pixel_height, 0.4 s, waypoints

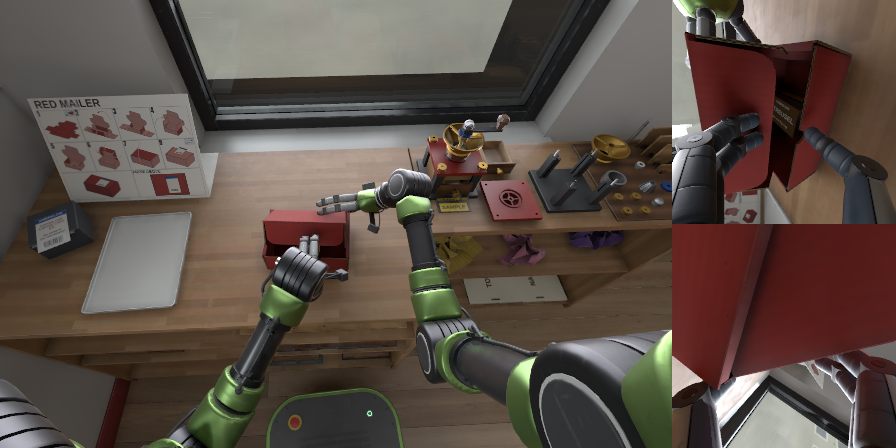R -19 715 504, -93 38 3, -35 -82 -45, 67, tips 0 -43 145, 12 42 146, -12 41 146. L -60 708 364, 0 60 80, 1 80 -60, 46, tips 0 31 145, 12 -34 146, -12 -30 147. Base. Camera 819, 0 84 54, 100 0 0

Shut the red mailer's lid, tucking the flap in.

R329213098522491500499t500501500i500500500m500500500 L311263083487500501501t500500500i500503501m500500500 B500501500
